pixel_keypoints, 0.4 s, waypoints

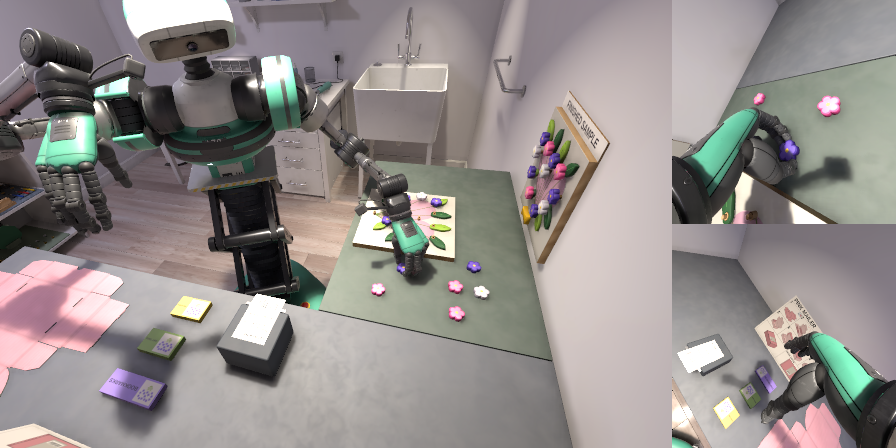R -360 -37 506, 7 76 65, 19 63 -75, 96, tips 15 -12 123, 21 106 124, 4 106 125, -13 107 122, -28 104 102. L 184 115 847, 6 76 65, -41 -58 71, 29, tips 15 -24 124, 24 -67 125, 7 -68 125, -10 -40 62, -21 -39 56. Base. Camera 667, -7 -76 -65

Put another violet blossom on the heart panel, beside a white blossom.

R234360500 L577484518568530509577539524t501489497i499504499m500505498r500499496l500499497 B500500500
